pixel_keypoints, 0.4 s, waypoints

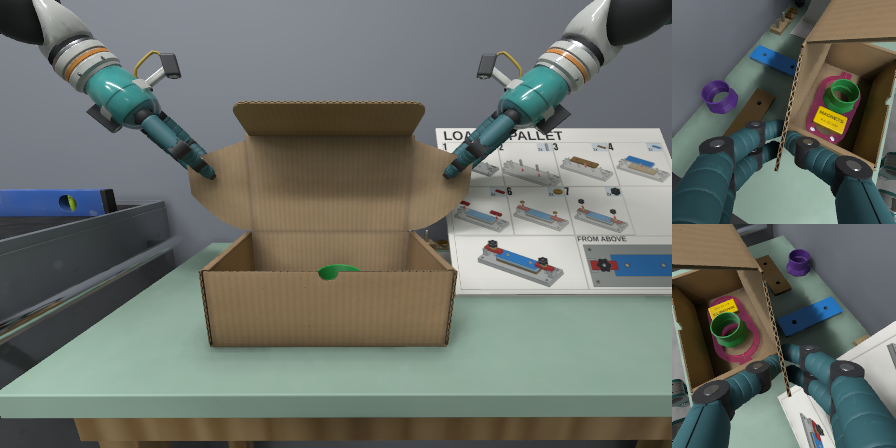R 174 -81 385, -61 65 47, 42 -24 88, 0, tips 0 -9 144, 12 4 146, -12 7 146. L -191 -79 381, 60 64 47, 43 24 -87, 0, tips 0 7 144, 12 -6 145, -12 -9 146. Base. Head 0 14. Camera 1072, 0 -97 -25

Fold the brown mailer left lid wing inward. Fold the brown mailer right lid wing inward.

R698306359611423444618422445t500525485i500481489m500477487 L282305357373423445368422445t500474483i500519489m500523488 B500500500 E501500
